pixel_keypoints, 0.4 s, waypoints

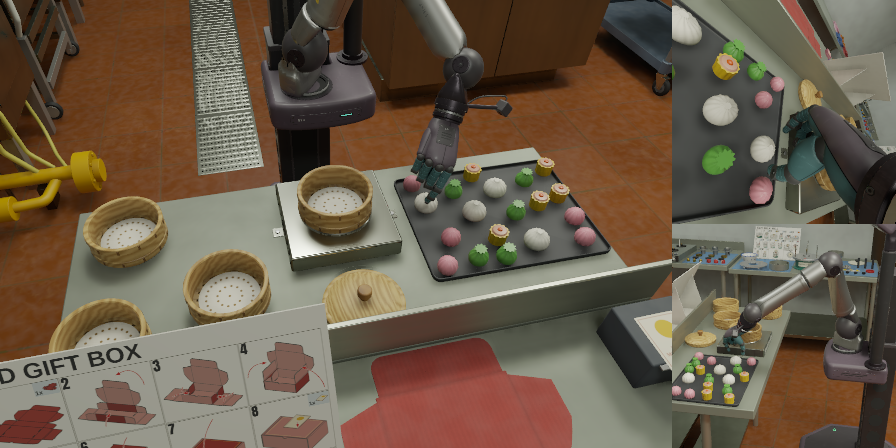R 192 -79 1052, -25 64 73, -14 72 -68, 38, tips 15 10 125, 15 83 126, 6 43 74, -10 40 66, -21 39 60. Base. Camera 775, 0 -69 -72

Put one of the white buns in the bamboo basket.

R612402531590452526589477531t500500500i500500500m500500500r500500500l500500499 B500500500
